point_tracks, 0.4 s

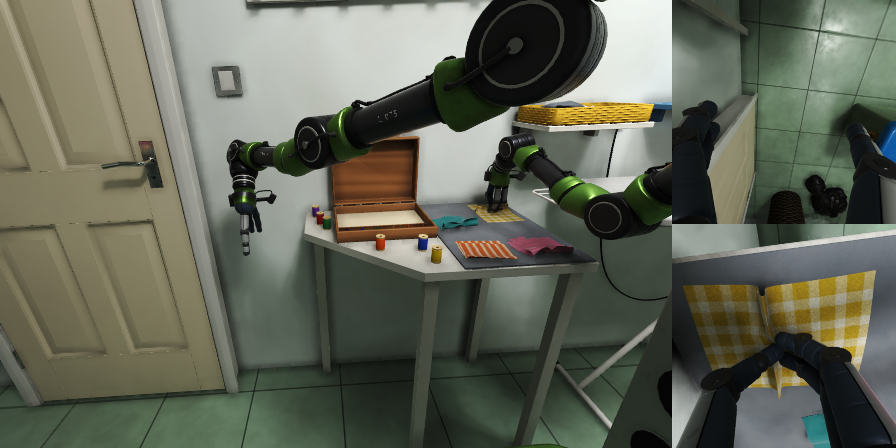R 549 -55 1107, 4 92 39, 3 39 -92, 0, tips 0 -9 144, 12 0 146, -12 1 146. L -245 41 914, 4 92 38, 7 38 -92, 126, tips 0 75 145, 12 -74 147, -12 -74 147. Base. Camera 1200, -4 -92 -39
0: (497.9, 173.7, 1.060)
1: (490.9, 206.4, 1.116)
2: (493.7, 208.4, 1.098)
3: (0.000, -0.009, 0.144)
4: (0.012, 0.000, 0.146)
5: (-0.012, 0.001, 0.146)
10: (243.9, 197.6, 0.868)
11: (245.3, 248.8, 0.846)
12: (254.4, 227.3, 0.981)
13: (0.000, 0.075, 0.145)
14: (0.012, -0.074, 0.147)
15: (-0.012, -0.074, 0.147)
base: (0.000, 0.000, 0.000)

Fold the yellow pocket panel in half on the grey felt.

0: (498.2, 172.8, 1.058)
1: (491.2, 205.6, 1.114)
2: (494.0, 207.6, 1.096)
3: (0.000, 0.017, 0.128)
4: (0.012, -0.021, 0.132)
5: (-0.012, -0.020, 0.133)
10: (244.0, 197.6, 0.868)
11: (245.4, 248.8, 0.846)
12: (254.5, 227.3, 0.981)
